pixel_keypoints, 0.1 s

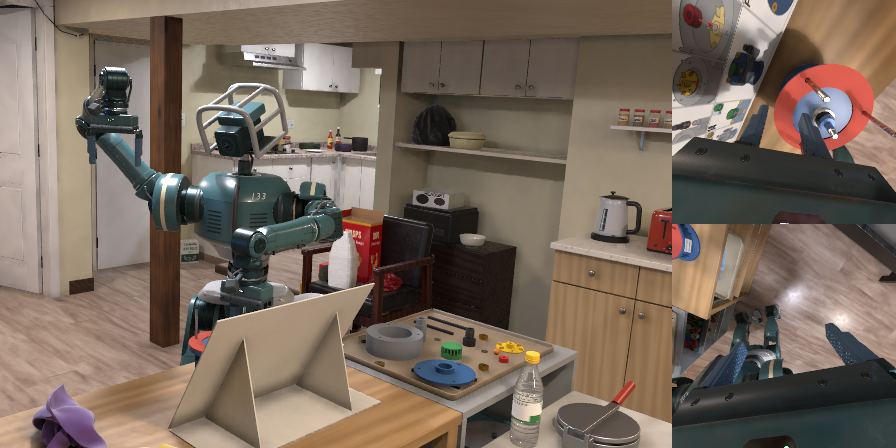R -580 -166 1773, -5 98 18, -100 -6 5, 110. L -201 246 1498, -6 98 18, -88 -14 46, 44. Base. Camera 652, 5 -98 -18

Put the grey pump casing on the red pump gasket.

R279335500 L425569509412641509435650510 B500500500
